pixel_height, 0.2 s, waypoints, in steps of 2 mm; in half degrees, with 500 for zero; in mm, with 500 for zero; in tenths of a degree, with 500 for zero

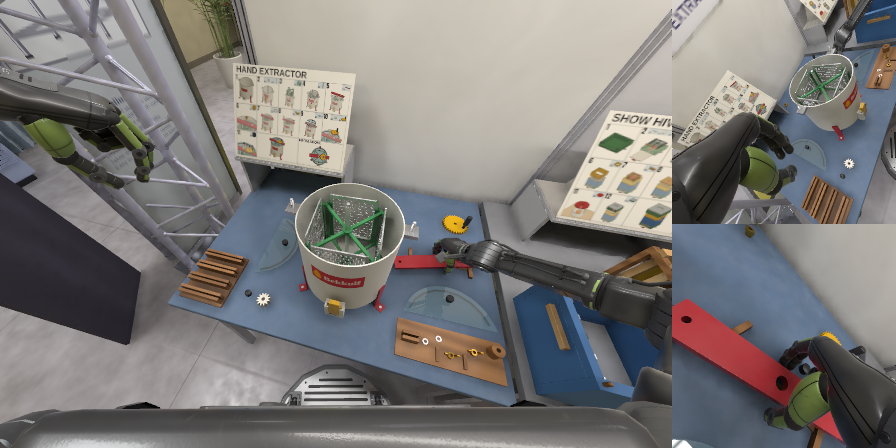R 364 677 397, 2 100 -1, -3 1 100, 64, tips 15 7 124, 24 87 125, 6 86 125, -9 40 66, -21 39 60. L -299 202 259, 0 100 0, -77 -1 -64, 15, tips 15 -32 124, 23 -62 125, 6 -62 125, -10 -40 66, -22 -39 60. Base. Camera 1396, 0 77 64, 100 0 0

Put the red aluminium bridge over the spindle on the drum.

R440260359500502500495t500503500i500496500m500496500l500499500 L126175597500501500501t500500500i500500500m500499500r500500500l500500499 B500500500
